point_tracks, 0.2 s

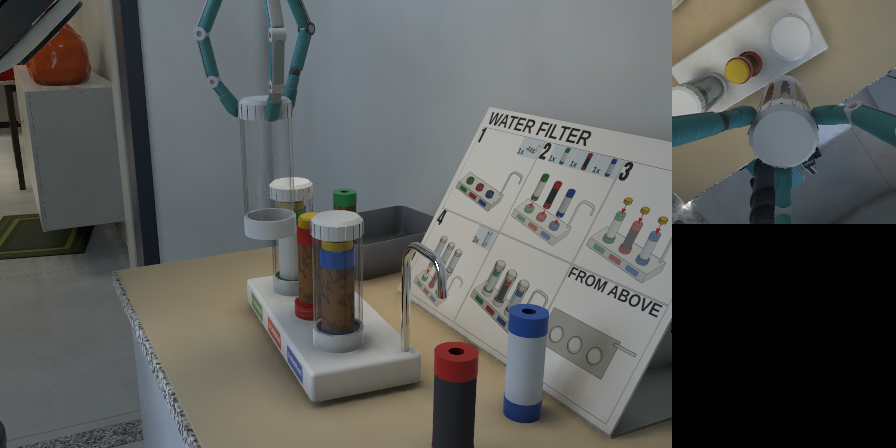R -76 -126 773, 2 96 29, -65 23 -72, 50, tips 0 -32 199, 27 16 199, -27 15 199. Base. Camera 409, -1 -96 -29
0: (258.3, -12.8, 0.738)
1: (286.6, 101.5, 0.798)
2: (239.1, 108.9, 0.747)
3: (0.000, -0.032, 0.199)
4: (0.027, 0.016, 0.199)
5: (-0.027, 0.015, 0.199)
base: (0.000, 0.000, 0.000)

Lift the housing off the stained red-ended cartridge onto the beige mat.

0: (235.4, 43.6, 0.726)
1: (261.5, 156.7, 0.780)
2: (221.1, 165.1, 0.742)
3: (0.000, -0.020, 0.197)
4: (0.011, 0.006, 0.195)
5: (-0.011, 0.005, 0.195)
